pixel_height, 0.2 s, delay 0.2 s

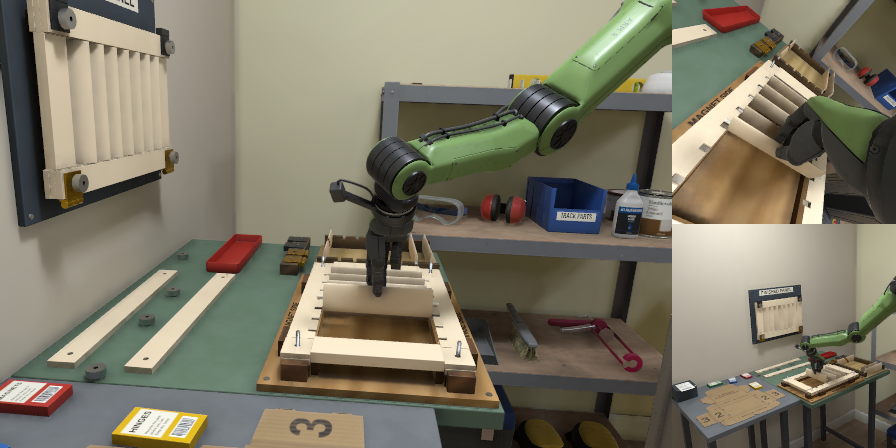R 78 288 781, 0 100 -9, 6 9 99, 0, tips 15 40 124, 24 55 125, 7 55 125, -10 44 55. Base. Camera 364, 1 23 97, 100 -4 0

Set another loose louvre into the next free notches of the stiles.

R375297057498500500499t501517493i498492497m499490495r500500500 B500500500
